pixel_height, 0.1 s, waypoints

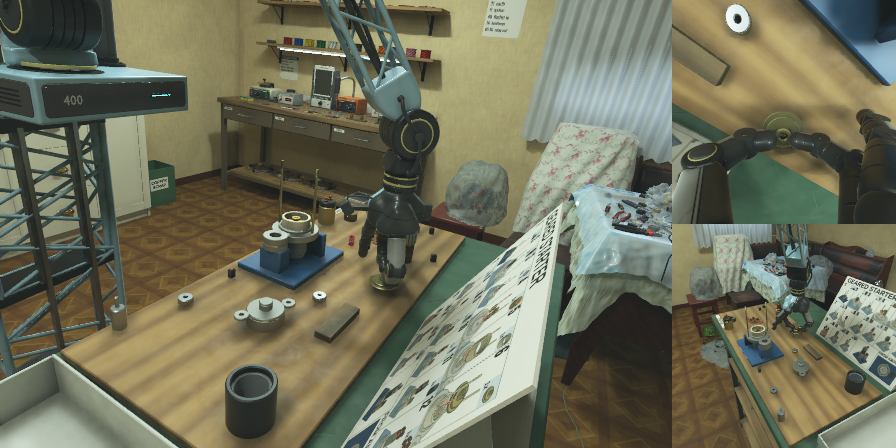R 133 383 691, 1 100 1, -6 -1 100, 13, tips 0 -20 158, 30 101 173, 0 16 160, -30 106 171. Base. Camera 426, 4 38 92, 100 -10 0

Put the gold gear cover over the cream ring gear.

R366205173500501500487t500503498i500493503m500494498r500493504 B500500500
